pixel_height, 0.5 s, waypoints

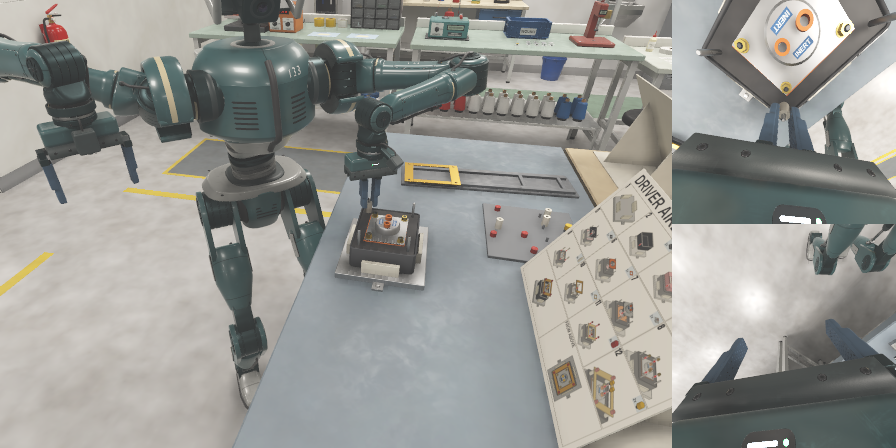R -423 369 671, 0 100 0, 79 0 62, 110. L 81 510 857, 1 100 -1, -95 0 -30, 15. Base. Camera 604, 0 56 83, 100 -1 0

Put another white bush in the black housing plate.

R098184235 L368199098500500500515 B500500500
